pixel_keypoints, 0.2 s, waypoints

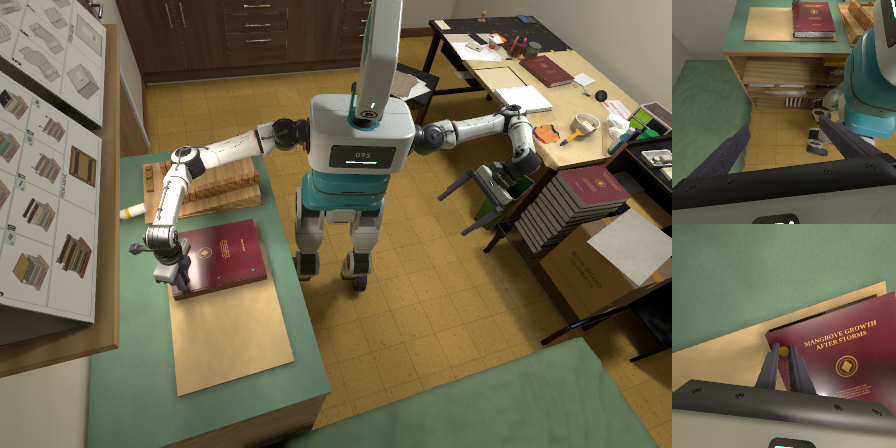R -472 184 1148, -12 58 80, 14 -79 59, 17. L 376 -30 1187, -66 58 48, -41 -81 41, 128. Base. Camera 1151, 12 -58 -80

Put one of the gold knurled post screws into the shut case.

R339559501346591506350584496 L647450500 B500500500
